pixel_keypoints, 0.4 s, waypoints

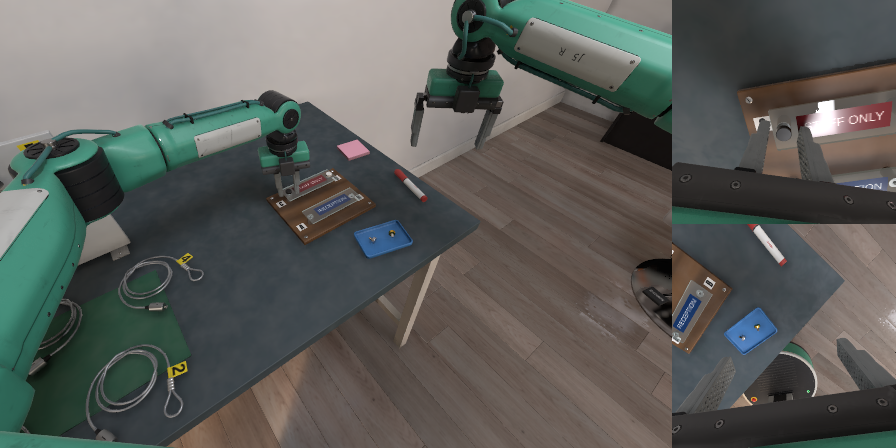R 209 -158 598, 0 68 73, 100 6 -5, 110. L -120 -88 807, -1 69 73, 96 -19 19, 30. Camera 1379, 0 -68 -73

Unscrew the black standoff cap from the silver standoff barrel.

R628276500 L447387499455449489448445510
